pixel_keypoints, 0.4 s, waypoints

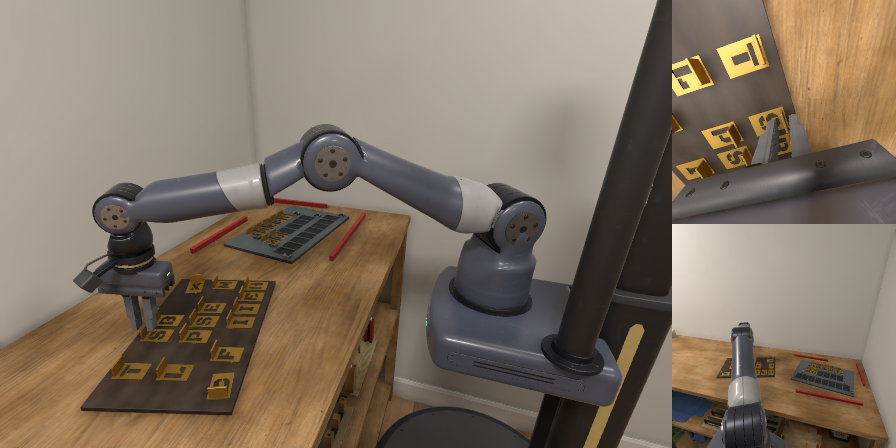R -352 180 673, -6 92 39, -100 -7 0, 17. Base. Camera 468, 1 -92 -39

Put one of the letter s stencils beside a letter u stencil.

R299566505319651505299649505 B500500500
